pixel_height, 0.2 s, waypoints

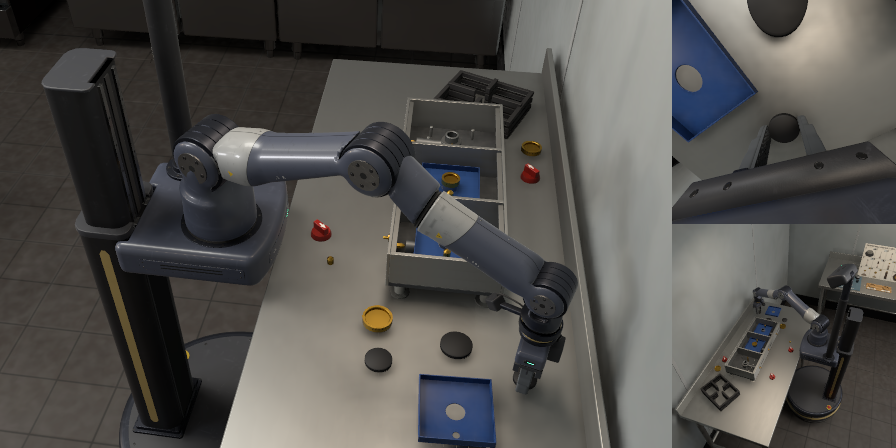R 329 1066 773, 0 100 0, 39 0 92, 41. Base. Camera 1095, 0 67 74, 100 0 0

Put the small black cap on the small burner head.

R524349075500496500461
